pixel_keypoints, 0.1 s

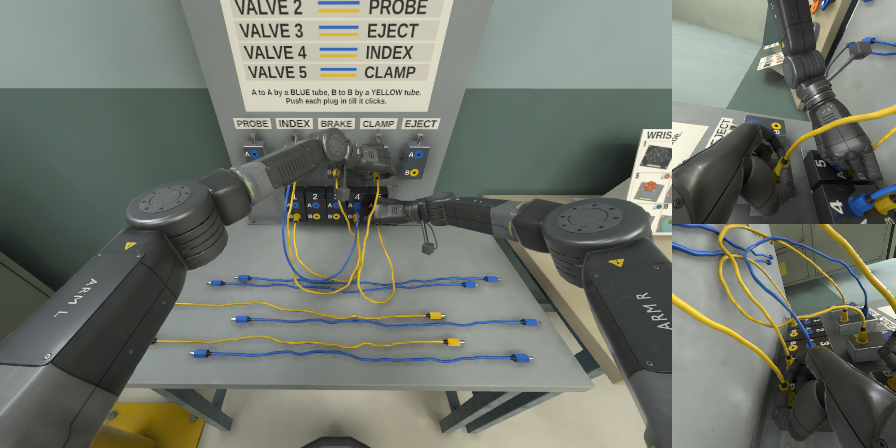R 126 -6 776, -19 16 97, -98 -14 -16, 3, tips 18 34 106, 19 59 107, 7 45 63, -10 44 55, -23 42 51. L 113 -130 677, 16 17 97, -98 16 13, 3, tips 18 -34 106, 20 -58 108, 7 -45 62, -10 -43 56, -22 -42 51. Base. Head 0 38. Camera 562, 0 -75 -66

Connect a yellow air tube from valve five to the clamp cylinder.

R553483508541495506537493508t501514493i503486492m500500500r500499500l500500500 L537402512535429509540428511t503482490i502517489m500500500r500500500l500500500
